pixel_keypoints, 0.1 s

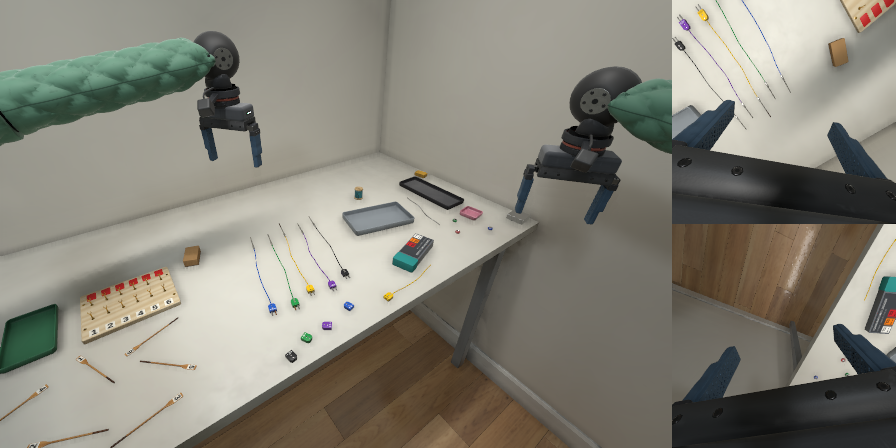R 422 -25 612, 0 84 55, -94 -18 28, 110. L -235 -153 735, 0 84 55, -94 -18 28, 110. Camera 1321, 0 -84 -55

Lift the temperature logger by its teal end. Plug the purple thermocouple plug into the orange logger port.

R742391501 L389320499
